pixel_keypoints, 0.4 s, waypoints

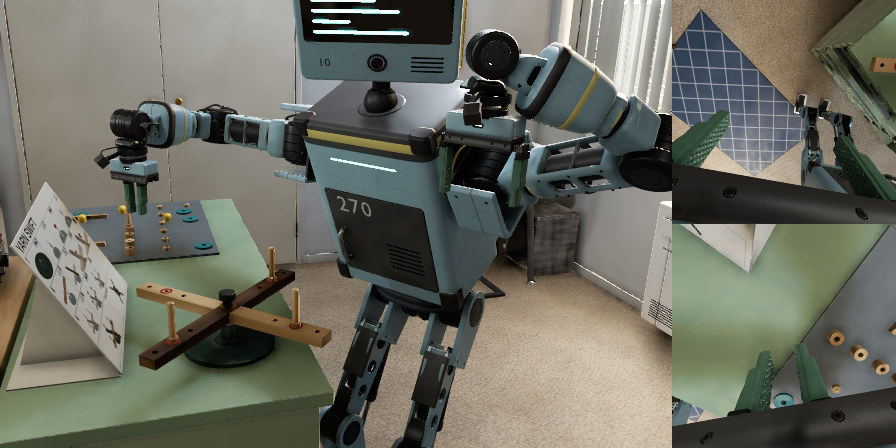R -489 -38 1629, -2 95 30, -89 -15 42, 24. L 224 -51 1038, -2 95 31, -78 -21 59, 110. Base. Camera 643, 1 -95 -31

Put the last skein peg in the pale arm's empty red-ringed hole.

R287393576297462575284458574 L648337500605440500680462500
